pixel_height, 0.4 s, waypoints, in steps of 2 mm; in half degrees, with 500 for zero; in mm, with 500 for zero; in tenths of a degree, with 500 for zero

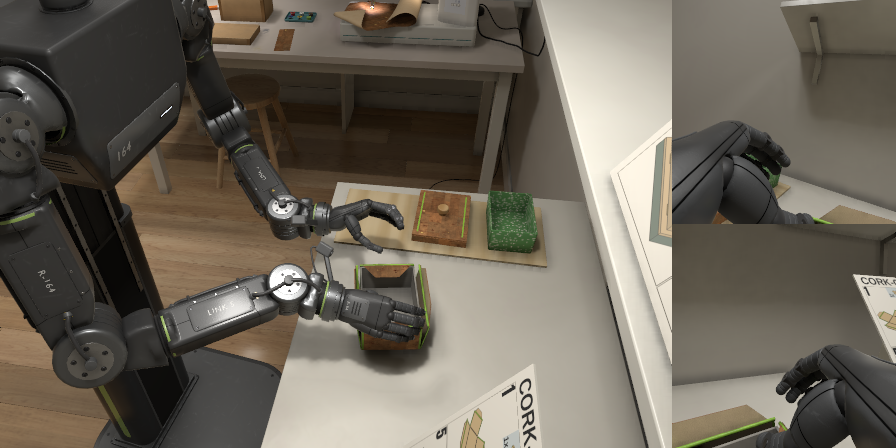R 96 710 591, 74 59 32, 61 -40 -68, 38, tips 13 14 105, 17 64 105, 3 65 105, -11 65 102, -23 67 92. L 75 694 754, 73 34 -59, -67 49 -55, 46, tips 13 -10 104, 17 -69 105, 4 -69 105, -10 -69 102, -23 -71 92. Base. Camera 1602, -2 66 75, 100 3 0

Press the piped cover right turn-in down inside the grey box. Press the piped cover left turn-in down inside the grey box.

R394313444515528528501t500500500i500500500m500500500r500500500l500500500 L388248447486485532501t500500500i500500500m500500500r500499500l500500500 B500500500
